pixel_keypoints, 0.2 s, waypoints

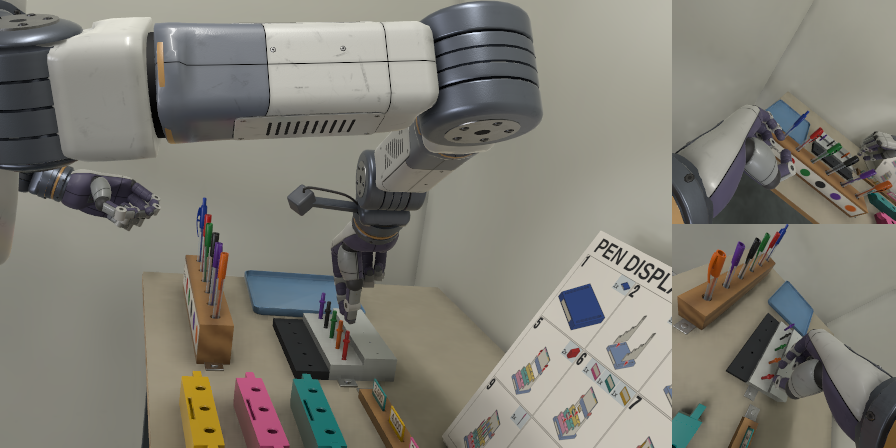R 15 111 1145, -4 97 25, -24 -26 94, 4, tips 15 33 125, 16 60 126, 6 44 74, -10 40 66, -21 39 60. L -297 -10 1359, 72 55 -43, -57 12 -81, 7, tips 18 -31 106, 18 -63 108, 6 -44 74, -10 -41 66, -22 -39 60. Camera 1245, 13 -96 -23

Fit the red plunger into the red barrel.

R516512503515649501509637505t500500500i500501500m500500500r500500500l501500500 L264429500303490499318488501t500500501i500500500m500500500r500500500l500500500
